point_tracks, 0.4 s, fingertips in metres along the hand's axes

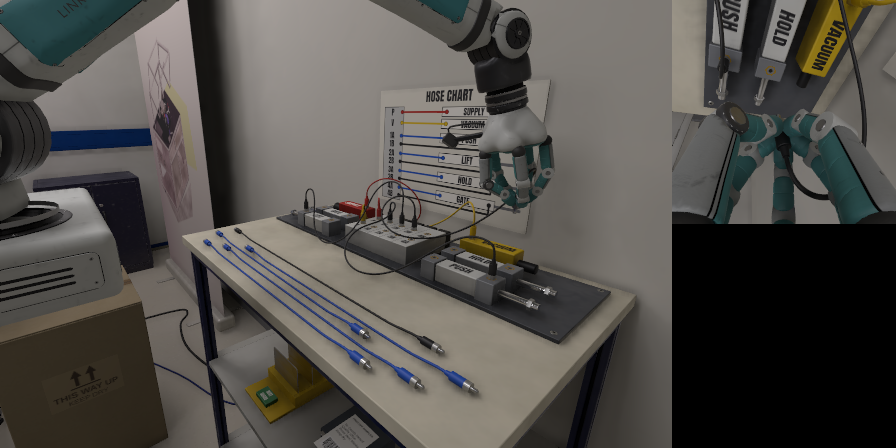R 314 -46 607, 29 91 31, 96 -29 -4, 7, tips 0 -14 143, 11 -4 146, 6 7 144, -6 8 143, -11 -3 147. Base. Camera 324, -1 -95 -30
0: (509.1, 126.5, 0.569)
1: (511.0, 198.3, 0.607)
2: (526.3, 193.7, 0.606)
3 thumb: (0.000, -0.014, 0.143)
4 index: (0.011, -0.004, 0.146)
5 middle: (0.006, 0.007, 0.144)
6 ring: (-0.006, 0.008, 0.143)
7 little: (-0.011, -0.003, 0.147)
base: (0.000, 0.000, 0.000)

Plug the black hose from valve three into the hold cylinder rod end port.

0: (514.2, 158.8, 0.577)
1: (517.0, 227.3, 0.615)
2: (532.4, 222.2, 0.615)
3 thumb: (0.000, 0.001, 0.133)
4 index: (-0.018, 0.006, 0.123)
5 middle: (-0.011, -0.015, 0.123)
6 ring: (0.009, -0.012, 0.124)
7 little: (0.020, 0.007, 0.122)
